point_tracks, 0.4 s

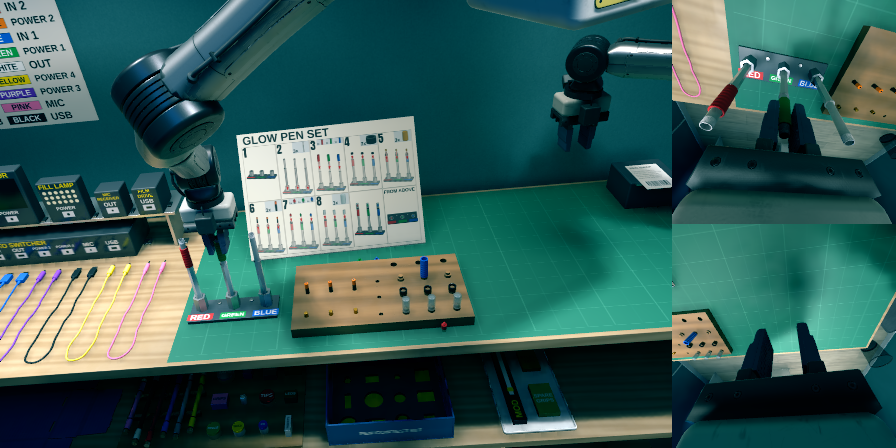R 495 -171 1098, 10 82 56, 99 -13 2, 32. L -233 40 1046, 10 82 56, 100 -9 -5, 15. Base. Camera 770, -9 -82 -56
0: (583.1, 84.5, 1.031)
1: (561.1, 142.1, 1.097)
2: (585.9, 138.9, 1.098)
10: (202.9, 191.4, 0.978)
11: (226.2, 242.6, 1.045)
12: (208.6, 244.1, 1.046)
base: (0.000, 0.000, 0.000)

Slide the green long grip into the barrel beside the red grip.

0: (583.0, 84.6, 1.031)
1: (561.0, 142.2, 1.098)
2: (585.7, 139.0, 1.099)
10: (204.1, 195.6, 0.983)
11: (231.3, 246.0, 1.049)
12: (205.3, 248.2, 1.051)
